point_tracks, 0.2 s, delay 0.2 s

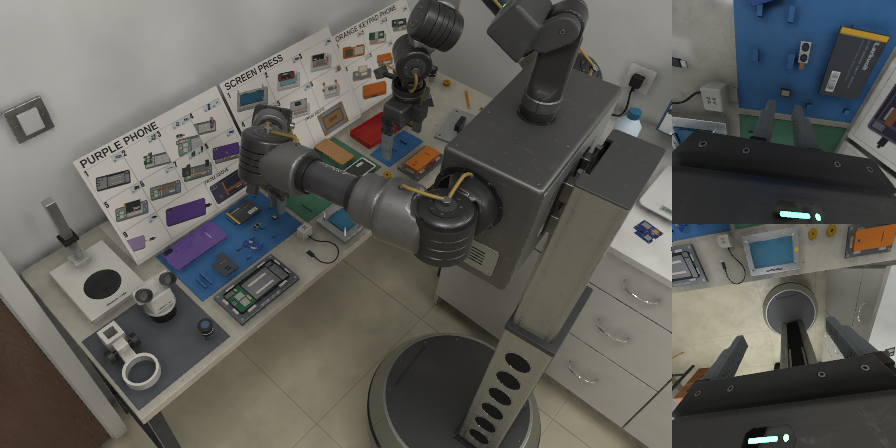R 148 -187 1248, 0 66 75, 62 -59 52, 110. L -157 -49 1508, 0 66 75, -67 -56 49, 24. Base. Camera 1967, 0 -66 -75
0: (406.4, 94.6, 1.158)
1: (384.4, 154.5, 1.214)
2: (416.9, 124.9, 1.281)
10: (273.3, 172.7, 1.418)
11: (271.8, 200.7, 1.519)
12: (281.9, 209.5, 1.498)
base: (0.000, 0.000, 0.000)

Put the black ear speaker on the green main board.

0: (406.3, 94.8, 1.157)
1: (384.2, 154.7, 1.214)
2: (416.8, 125.0, 1.281)
10: (271.3, 180.6, 1.430)
11: (269.6, 208.2, 1.530)
12: (280.4, 216.5, 1.510)
